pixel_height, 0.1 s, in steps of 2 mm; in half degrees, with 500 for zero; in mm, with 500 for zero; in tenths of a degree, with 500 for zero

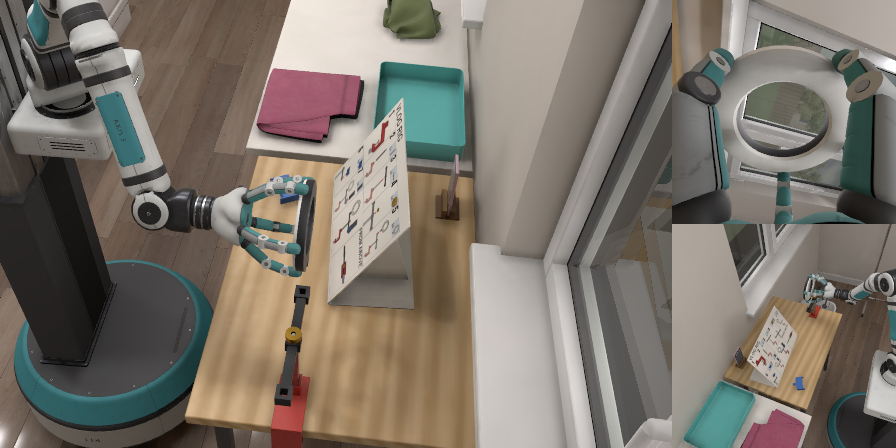R -25 876 836, 99 1 -12, -6 -81 -58, 151, tips 0 -86 147, 80 -27 147, 49 67 147, -49 66 148, -79 -27 147. Base. Camera 2045, 3 72 69, 100 -4 0

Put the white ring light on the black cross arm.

R296234570501499499485t500528504i448523500m472456499r531458499l551519500 B500500500
